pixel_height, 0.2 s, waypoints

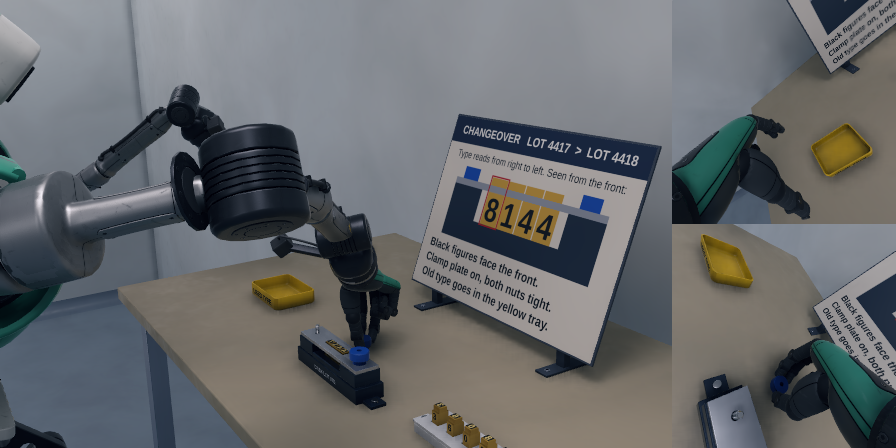R 23 492 1124, 1 100 1, 35 -2 94, 18, tips 14 30 124, 24 64 126, 6 63 125, -10 43 56, -22 42 51. L -167 353 1399, 0 100 0, -88 0 -48, 96, tips 15 12 123, 23 -106 124, 6 -106 125, -10 -40 66, -21 -39 60. Base. Camera 511, -1 27 96, 100 4 0

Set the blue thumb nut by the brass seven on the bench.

R362337018500500500485t501514496i499492498m500494498r500499500l501500500 L250208158t500500500i499500500m500500500r500500500l500500500 B500500500
